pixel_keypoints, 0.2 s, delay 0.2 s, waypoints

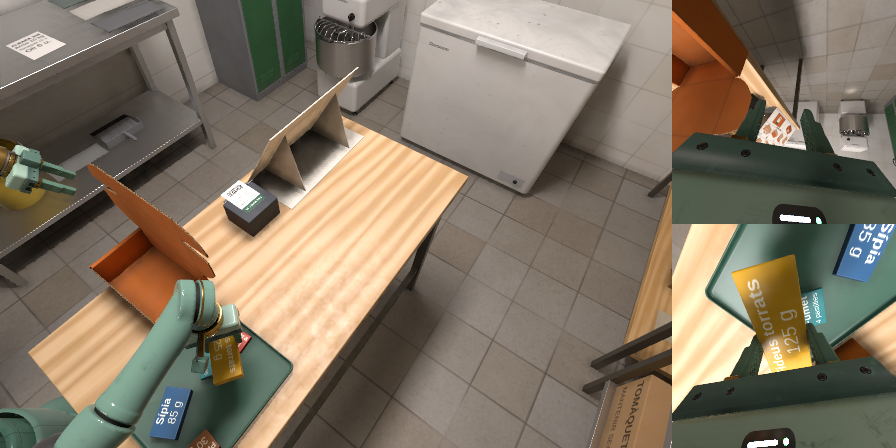R -248 258 801, -1 59 81, -95 25 -19, 57. L -691 -107 949, 57 25 78, -40 -74 54, 50. Base. Camera 911, 0 -59 -81

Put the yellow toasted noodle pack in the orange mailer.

R364631506394650511366676500 L176411500234424500235451500 B500500500
